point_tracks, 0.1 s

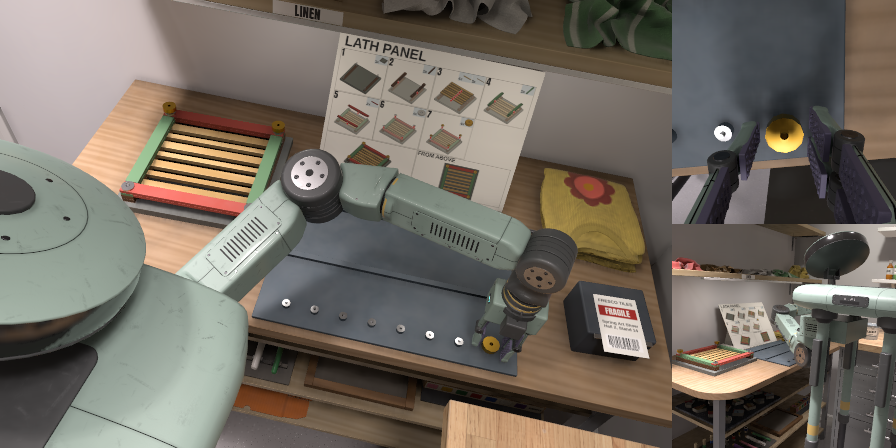R 273 205 950, -8 63 77, 95 28 -13, 39. Base. Camera 1682, 8 -63 -77
0: (515.2, 305.7, 0.857)
1: (475.2, 335.5, 0.954)
2: (508.7, 346.1, 0.946)
base: (0.000, 0.000, 0.000)

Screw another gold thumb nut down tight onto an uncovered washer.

0: (514.8, 306.2, 0.858)
1: (474.9, 335.9, 0.955)
2: (508.4, 346.5, 0.947)
